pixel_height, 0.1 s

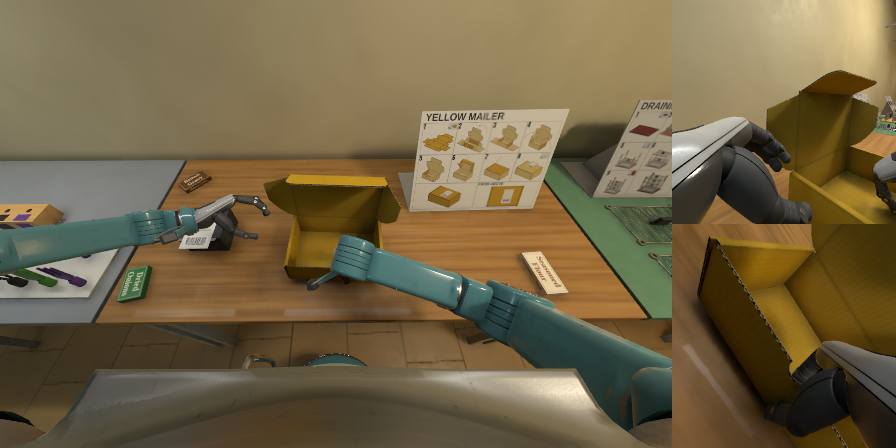R 28 577 234, 15 96 -23, -15 25 96, 0, tips 18 37 124, 17 48 122, 5 47 122. L -196 462 329, 79 61 -11, -36 31 -88, 50, tips 15 -14 124, 21 -79 125, 4 -79 125. Base. Head 0 55. Camera 593, 0 82 58, 100 0 0

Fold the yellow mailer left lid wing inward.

R346277005498501498501t501530486i503489494m500495498 L258216136489486491499t500500500i500499500m500500500 B500500500
